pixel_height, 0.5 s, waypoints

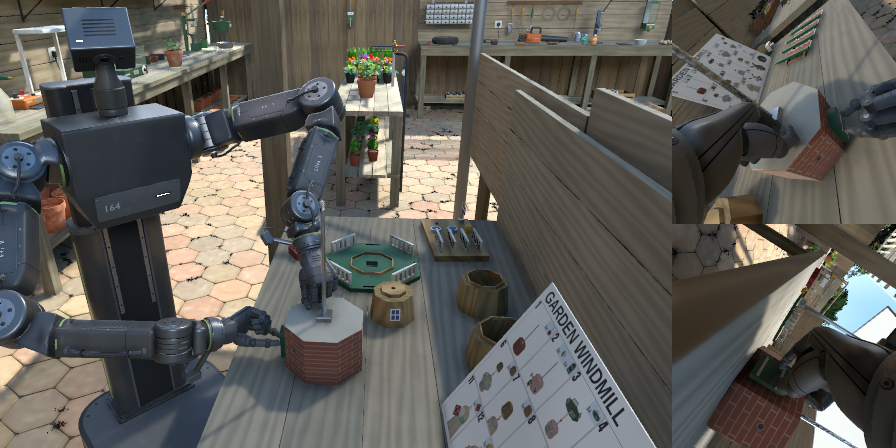R -126 629 823, 96 26 -8, 8 2 100, 6, tips 12 26 105, 13 53 106, 5 37 62, -8 34 55, -18 33 50. L -48 581 865, 0 100 -4, -44 3 90, 0, tips 31 -52 88, 17 -36 54, 4 -34 54, -8 -31 49, -18 -32 46. Base. Camera 676, 0 42 91, 100 1 0

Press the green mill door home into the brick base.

R258337047500500500512t500493501i500507500m500500500r500500500l500500500 L312291126505501500500t501511508i500500500m500500500r500500500l500501500 B500500500
